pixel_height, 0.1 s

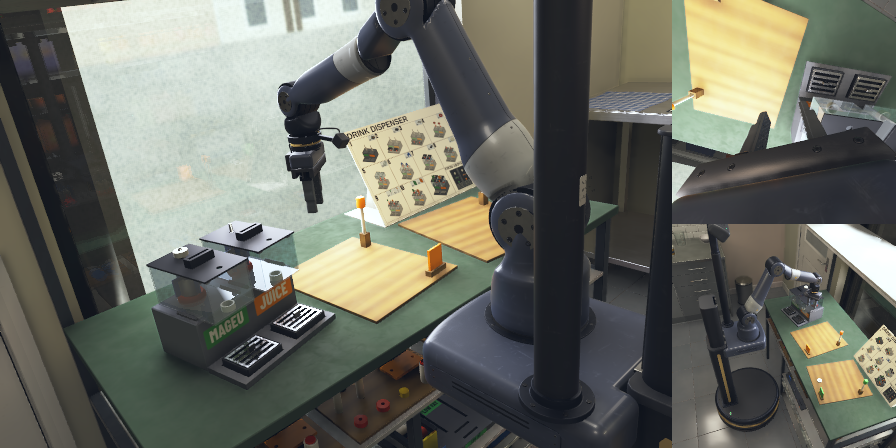R -96 379 1101, 0 100 0, -20 0 -98, 44. Base. Camera 620, -5 37 93, 99 13 0

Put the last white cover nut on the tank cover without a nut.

R338201229500494500500 B500500500
